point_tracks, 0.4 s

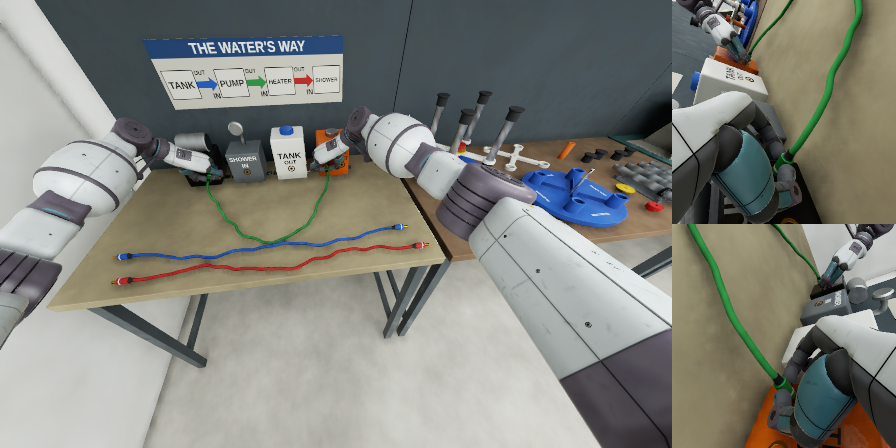R -40 -221 894, -10 23 97, -98 15 -13, 3, tips 28 41 134, 27 73 135, 9 56 79. L -476 -175 849, -5 24 97, -100 7 -7, 2, tips 29 -42 134, 27 -73 135, 9 -56 78. Base. Camera 534, 0 -70 -72
0: (326.7, 151.1, 0.778)
1: (327.7, 167.2, 0.896)
2: (322.1, 167.8, 0.893)
3: (0.028, 0.041, 0.134)
4: (0.027, 0.073, 0.135)
5: (0.009, 0.056, 0.079)
10: (191.5, 160.6, 0.733)
11: (206.5, 176.9, 0.849)
12: (212.6, 176.6, 0.850)
13: (0.029, -0.042, 0.134)
14: (0.027, -0.073, 0.135)
15: (0.009, -0.056, 0.078)
base: (0.000, 0.000, 0.000)

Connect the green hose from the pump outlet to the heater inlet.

0: (326.9, 151.6, 0.775)
1: (328.0, 167.0, 0.893)
2: (322.1, 167.6, 0.890)
3: (0.028, 0.040, 0.134)
4: (0.028, 0.074, 0.135)
10: (191.2, 161.3, 0.731)
11: (205.8, 177.0, 0.847)
12: (212.3, 176.6, 0.849)
13: (0.030, -0.041, 0.134)
14: (0.027, -0.074, 0.135)
